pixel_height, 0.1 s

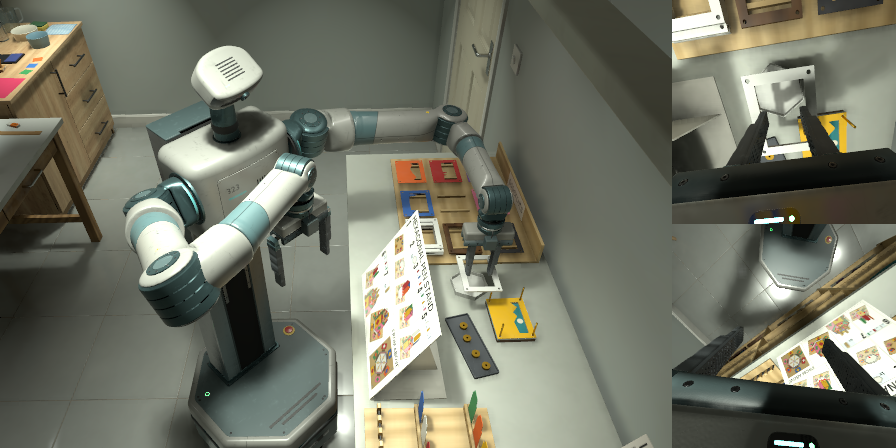R -98 891 861, 0 100 0, 71 0 71, 128. L 380 1130 1054, -1 100 0, 100 1 1, 51. Base. Camera 1227, -2 67 75, 100 3 0

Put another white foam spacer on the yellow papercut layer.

R302263336500500500500 L495284100500499499502 B500500500
